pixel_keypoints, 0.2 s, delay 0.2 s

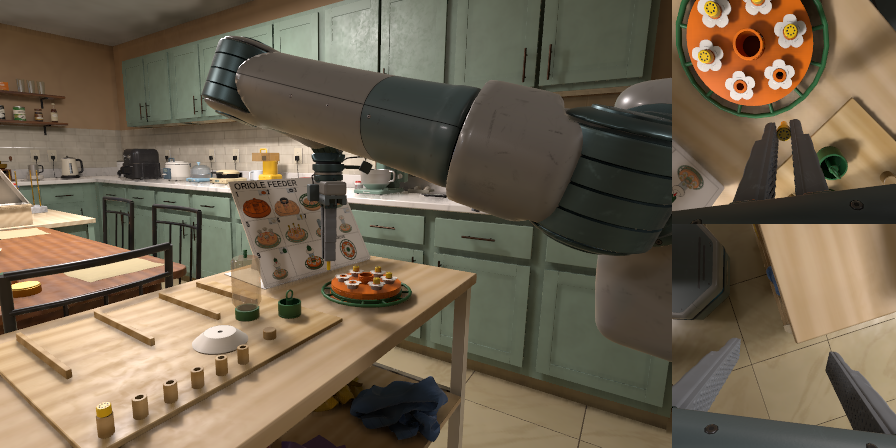R 424 -39 1106, -20 98 6, -46 -15 87, 97. L -17 68 912, 0 99 16, 26 15 -95, 15. Base. Camera 1154, 0 -99 -17

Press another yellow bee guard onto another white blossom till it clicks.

R663413500 L506474568508549572505545563 B500500500
